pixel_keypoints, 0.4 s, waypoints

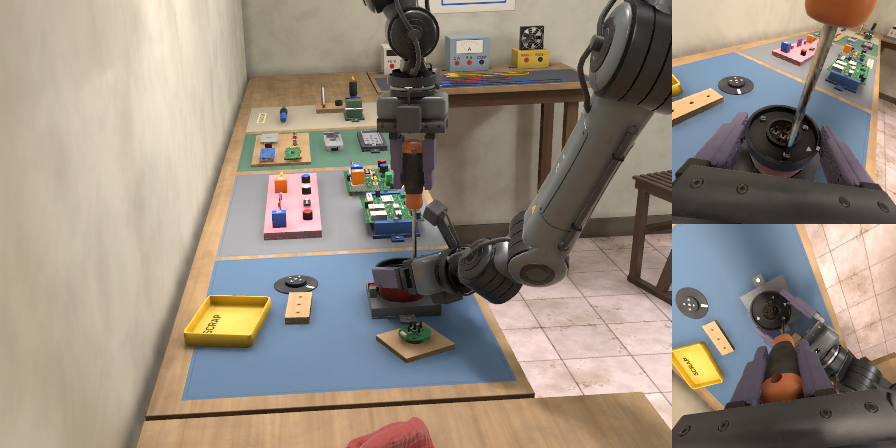R 112 -64 1185, 4 95 31, 97 3 -23, 33. L 105 70 1248, -47 4 88, 86 -20 47, 81. Base. Camera 544, -4 -94 -33

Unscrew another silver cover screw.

R577313501568432509585441493 L614567500592557498542577502 B500500500
